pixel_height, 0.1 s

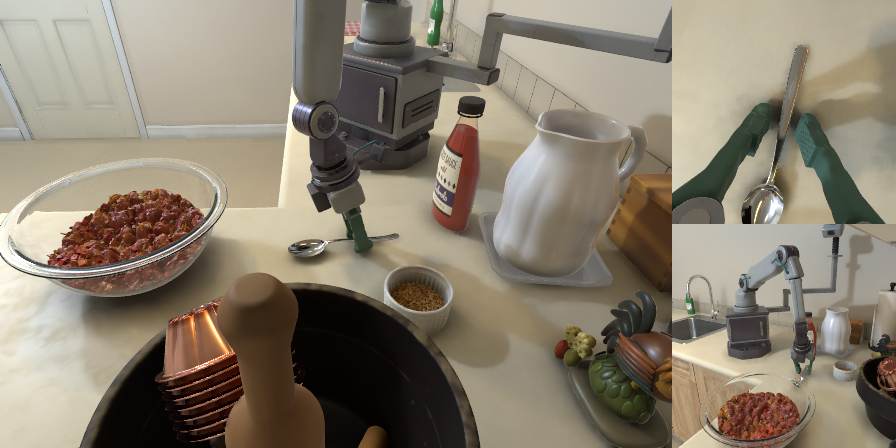R 38 415 537, 29 95 9, 30 0 -96, 24. Camera 432, 0 59 81, 100 -1 0

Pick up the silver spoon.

R357235017500500500491
